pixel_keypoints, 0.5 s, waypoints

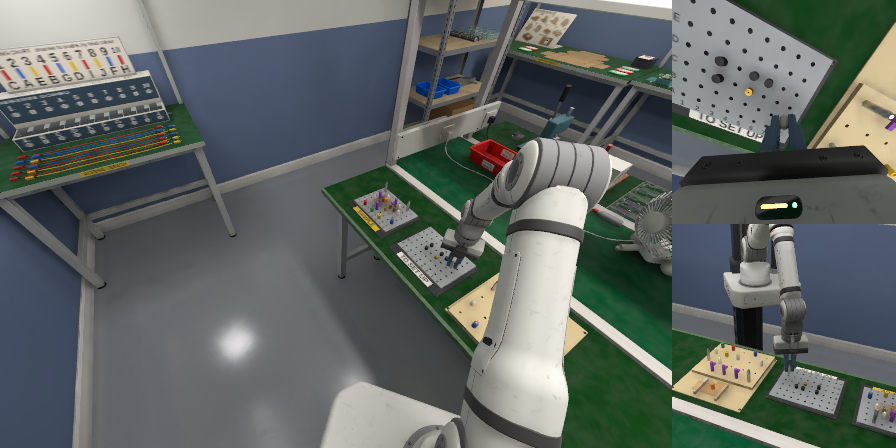R 383 129 898, 0 70 71, 88 34 -34, 11. Base. Camera 1551, 0 -70 -72

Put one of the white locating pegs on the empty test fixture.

R598495568586529560592533564 B500500500
